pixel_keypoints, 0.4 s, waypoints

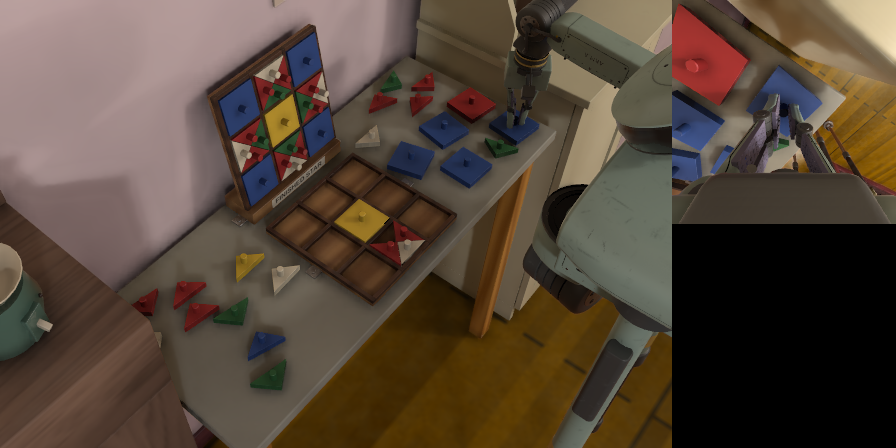R 379 -226 1595, 1 63 78, 99 12 -11, 10. Base. Camera 1133, -1 -63 -77

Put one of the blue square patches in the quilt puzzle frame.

R687256474671325475682326476 B500500500
